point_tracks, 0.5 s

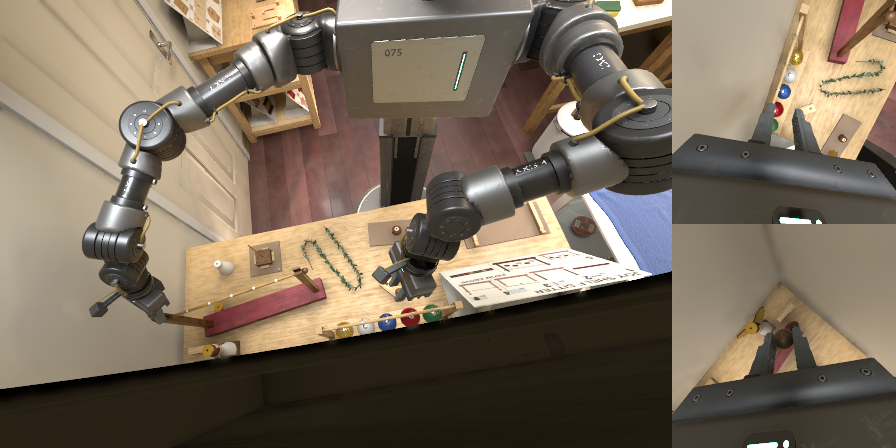R -468 239 824, -8 71 70, -87 -38 29, 24. L 136 146 704, -14 60 79, -25 -79 55, 26. Base. Camera 1104, -14 -37 -92
0: (138.6, 288.7, 0.740)
1: (161.1, 318.9, 0.818)
2: (149.0, 310.9, 0.831)
10: (414.5, 261.7, 0.609)
11: (392.7, 279.5, 0.717)
12: (400.1, 298.1, 0.692)
base: (0.000, 0.000, 0.000)

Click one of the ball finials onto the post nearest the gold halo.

0: (138.0, 289.1, 0.740)
1: (157.3, 317.1, 0.821)
2: (151.7, 313.4, 0.827)
10: (413.7, 262.5, 0.610)
11: (392.1, 280.1, 0.717)
12: (399.5, 298.8, 0.692)
base: (0.000, 0.000, -0.001)
